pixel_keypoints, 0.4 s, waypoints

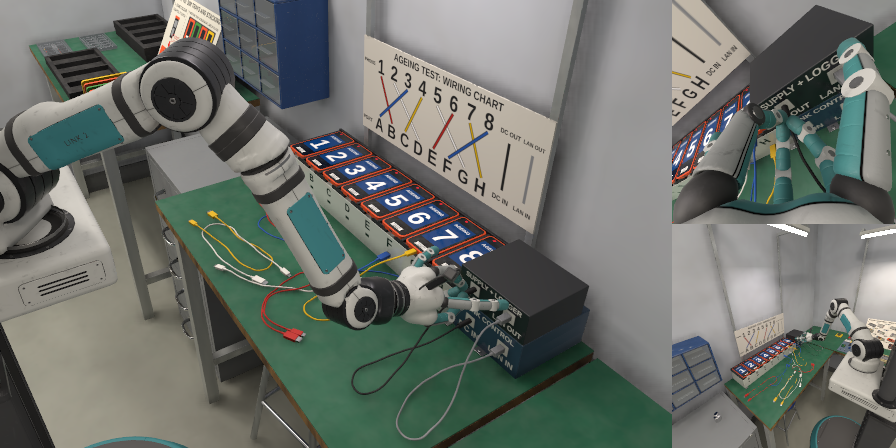R 224 120 1099, 81 -2 59, -27 88 39, 3, tips 0 -7 144, 89 -29 145, 7 8 146, -7 8 145, -90 -29 145. Base. Camera 861, -1 -82 -57

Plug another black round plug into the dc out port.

R575599496625584498618607500t500493503i518495489m502504501r499504501l482494489 B500500500
